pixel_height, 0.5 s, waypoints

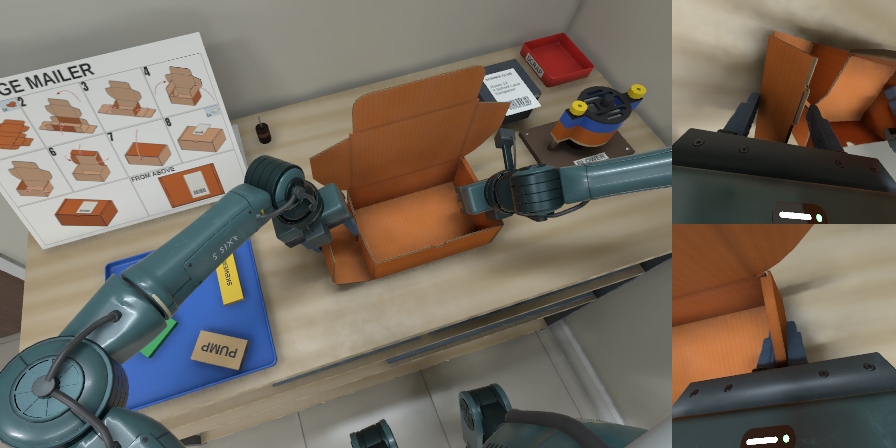R 222 650 406, -17 84 52, 95 1 30, 9. L -31 613 300, 32 94 9, 90 -33 29, 62. Base. Camera 678, -4 88 47, 100 5 0

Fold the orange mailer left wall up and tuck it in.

R466194017501500500499 L354218105513500459533 B500500500
